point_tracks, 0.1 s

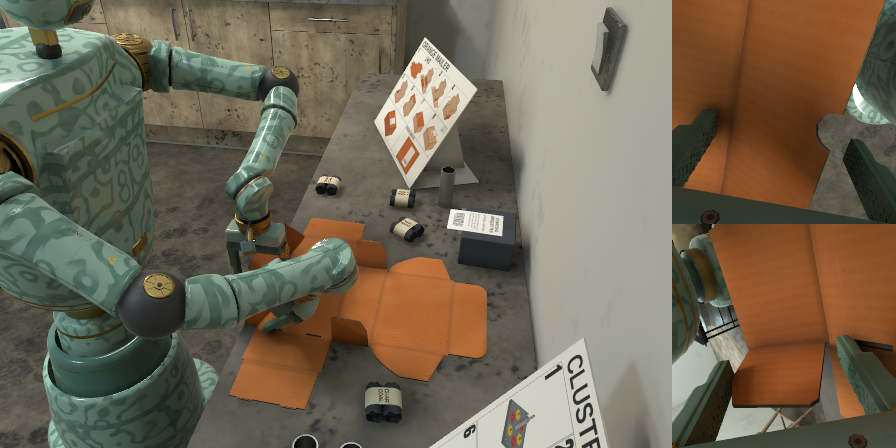R -154 160 1003, -71 44 55, 65 69 30, 77. L -156 104 1140, 4 81 58, -97 -10 21, 96. Base. Camera 758, -2 -81 -58
0: (295.3, 285.3, 0.937)
1: (232.8, 292.3, 0.988)
2: (269.8, 326.3, 1.018)
10: (253.7, 226.1, 1.071)
11: (234.9, 269.0, 1.152)
12: (287.0, 275.9, 1.128)
base: (0.000, 0.000, 0.000)

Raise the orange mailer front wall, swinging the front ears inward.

0: (295.6, 273.4, 0.920)
1: (241.1, 294.2, 0.985)
2: (286.6, 323.3, 1.001)
10: (256.8, 228.4, 1.072)
11: (242.5, 271.2, 1.151)
12: (282.8, 277.4, 1.133)
